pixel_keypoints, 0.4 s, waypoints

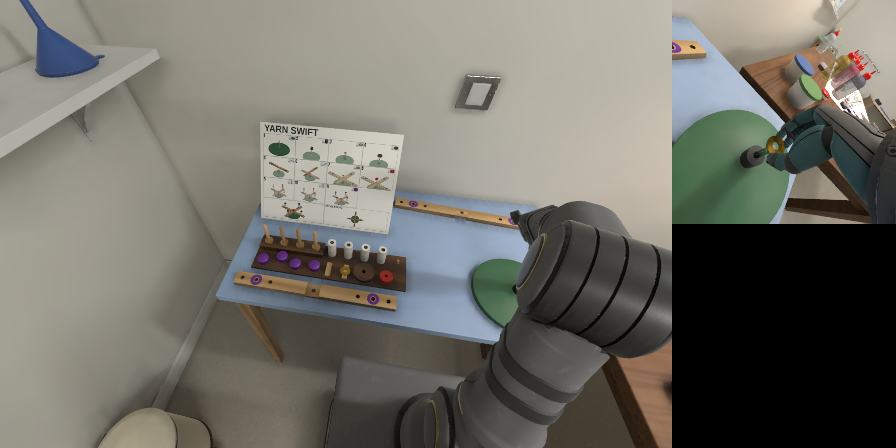R 475 119 638, -2 61 79, 99 9 -5, 20, tips 13 24 104, 18 59 105, 3 55 105. Base. Camera 682, 0 -65 -76

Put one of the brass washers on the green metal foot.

R722550559684587550695588551t501504499i500498500m500499500 B500500500
